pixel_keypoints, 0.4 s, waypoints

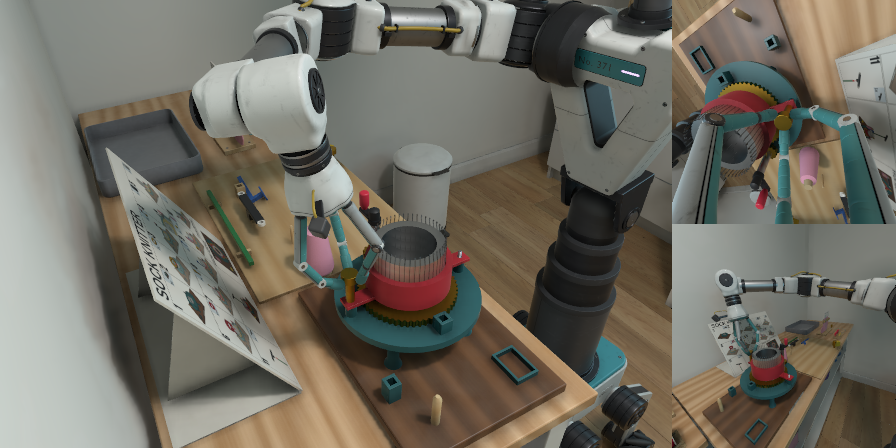R 18 73 733, 25 72 65, -87 -12 47, 21, tips 0 -17 199, 14 7 199, -15 9 199. Base. Camera 648, -5 -81 -58

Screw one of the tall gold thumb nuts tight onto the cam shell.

R490483500513585499511566500t500511497i483493495m514489494 B500500500
